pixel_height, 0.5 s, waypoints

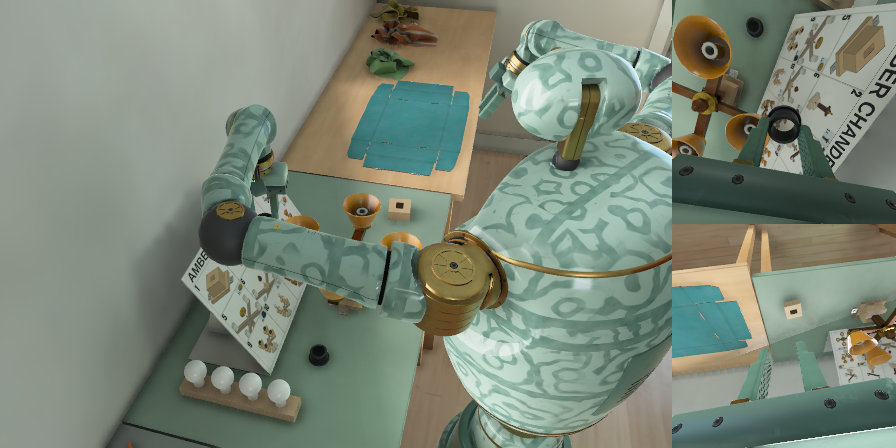R 345 721 1248, -47 88 7, -14 0 -99, 31. L -169 760 907, 0 100 -1, -100 0 7, 36. Base. Camera 1047, -2 66 76, 100 3 0

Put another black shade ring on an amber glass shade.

R484108326500500500500 L298209220501500500464 B500500500
